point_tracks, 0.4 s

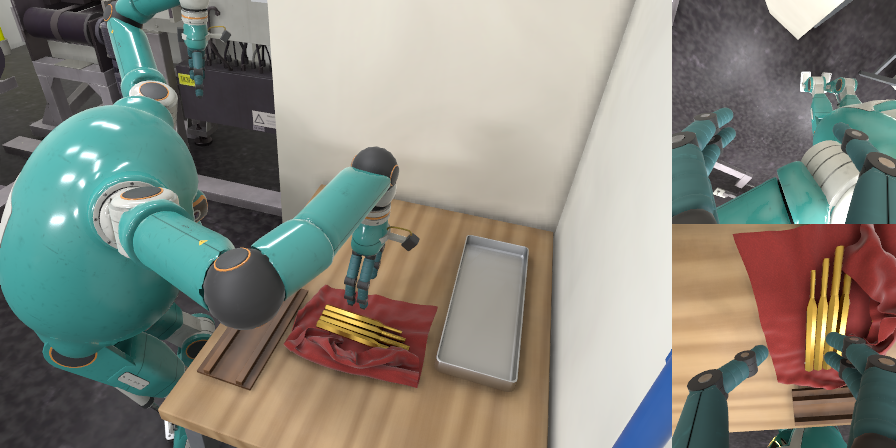R 58 103 916, -1 80 60, -39 55 -74, 61, tips 0 -26 146, 12 52 147, -12 52 147. L -349 -359 1270, -10 81 57, 25 58 -78, 106, tips 0 62 145, 12 -61 146, -12 -61 146. Base. Camera 1583, 1 -80 -60
0: (370.1, 227.4, 0.844)
1: (374.3, 265.8, 0.946)
2: (359.1, 294.0, 0.887)
3: (0.000, -0.026, 0.146)
4: (0.012, 0.052, 0.147)
5: (-0.012, 0.052, 0.147)
10: (194.7, 32.7, 1.202)
11: (198.4, 90.8, 1.221)
12: (196.4, 72.9, 1.319)
13: (0.000, 0.062, 0.145)
14: (0.012, -0.061, 0.146)
15: (-0.012, -0.061, 0.146)
base: (0.000, 0.000, 0.000)

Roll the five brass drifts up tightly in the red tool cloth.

0: (357.3, 249.6, 0.791)
1: (360.7, 290.6, 0.887)
2: (348.1, 315.8, 0.839)
4: (0.012, 0.033, 0.147)
5: (-0.012, 0.034, 0.147)
10: (194.8, 32.8, 1.202)
11: (198.5, 90.9, 1.221)
12: (196.5, 73.0, 1.320)
13: (0.000, 0.063, 0.145)
14: (0.012, -0.061, 0.147)
